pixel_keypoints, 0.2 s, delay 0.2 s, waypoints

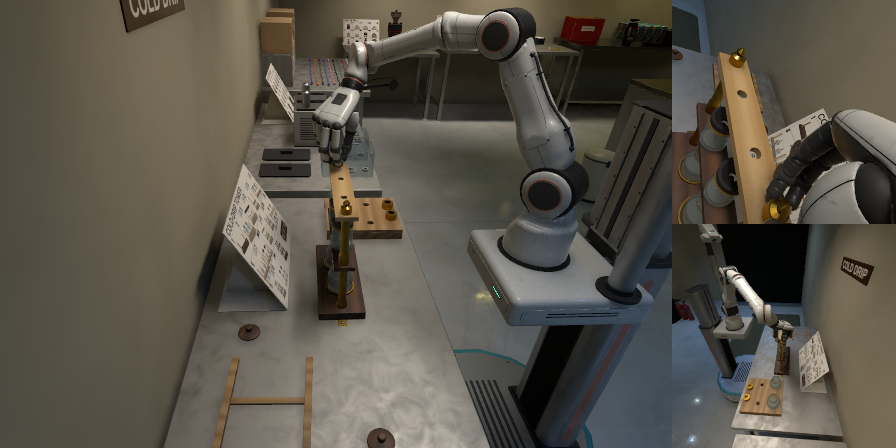R 10 -193 1235, -3 85 53, -58 41 -70, 18, tips 22 47 175, 33 86 177, 9 87 176, -14 57 90, -30 55 81. Base. Camera 840, 3 -85 -53

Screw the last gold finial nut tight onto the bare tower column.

R504340497506399489500400507t503531488i497483494m499486494r500501493l500502495 B500500500
